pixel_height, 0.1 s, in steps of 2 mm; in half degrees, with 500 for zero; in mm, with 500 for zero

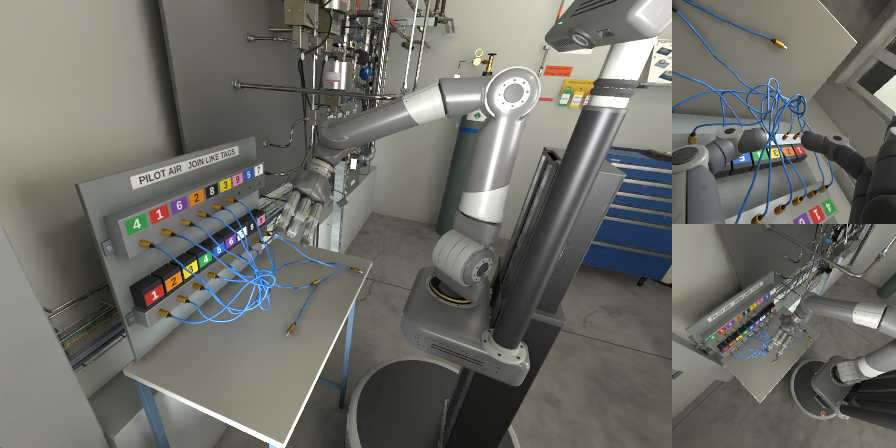R -99 377 676, -39 82 -43, 16 -40 -90, 37, tips 0 -31 158, 30 123 159, 0 29 160, -30 125 157. Camera 1353, 3 45 89, 100 -6 0

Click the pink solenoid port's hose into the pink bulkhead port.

R299251468507475500500t500500500i500502498m500500500
